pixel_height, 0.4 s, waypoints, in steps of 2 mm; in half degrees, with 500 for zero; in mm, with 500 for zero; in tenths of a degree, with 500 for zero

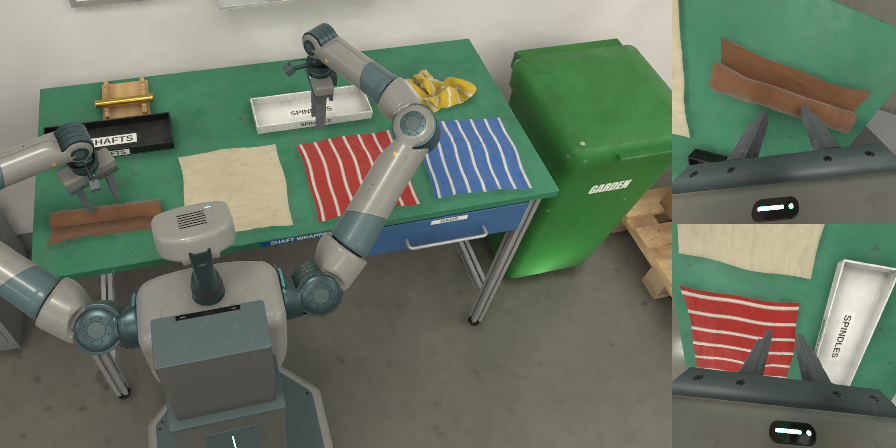R 7 1205 1279, 0 100 0, -24 0 97, 43. L -547 1283 1024, -3 99 14, -77 7 -63, 60. Base. Camera 2195, 4 80 60, 100 -5 0

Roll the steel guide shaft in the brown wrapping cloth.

R317118495 L103203452496500500500 B500500500
